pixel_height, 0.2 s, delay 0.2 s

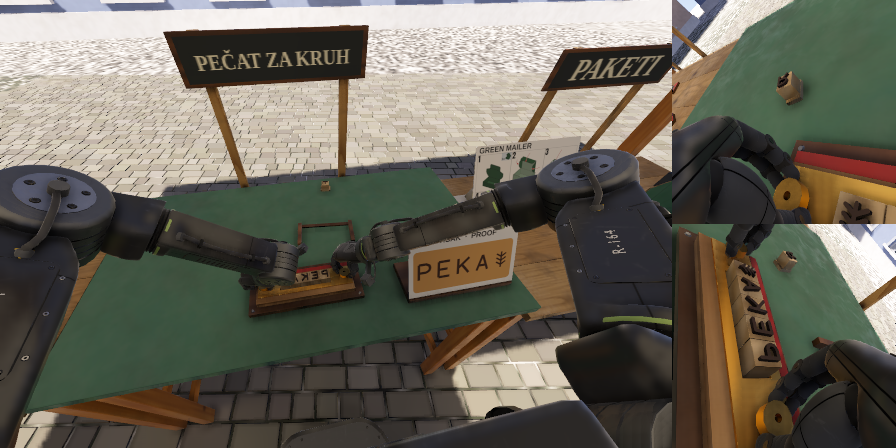R 23 563 356, 1 100 0, -84 1 54, 21, tips 13 22 104, 20 56 106, 5 56 105, -8 34 55, -18 33 50. L -184 562 317, 1 100 0, 88 0 -48, 21, tips 13 -24 104, 20 -56 105, 6 -59 105, -9 -34 55, -18 -33 50. Base. Camera 612, 0 73 69, 100 0 0

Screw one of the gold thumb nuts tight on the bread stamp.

R344270049500599500483t501518494i499488497m499491497r500500496l501500497 L263283050499599500484t501488497i499506498m500505499r500500496l501500497 B500500500
